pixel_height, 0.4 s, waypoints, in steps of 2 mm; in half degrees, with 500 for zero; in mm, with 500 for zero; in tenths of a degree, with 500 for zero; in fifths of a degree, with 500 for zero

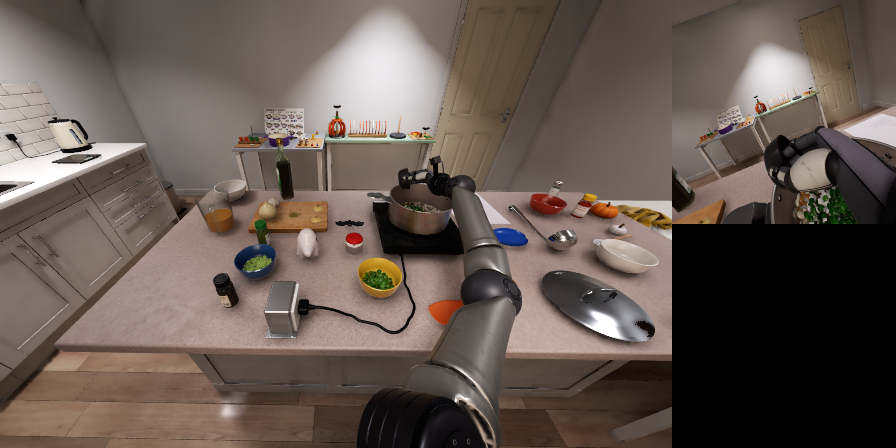R 234 313 705, -79 34 51, 54 0 84, 0, tips 14 36 103, 17 47 105, 3 42 105, -10 45 101. Base. Head -51 35. Camera 1468, 0 58 81, 100 0 0

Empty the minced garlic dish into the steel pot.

R409175580506500542500t496534477i499474485m502484489r500497499 B500500500
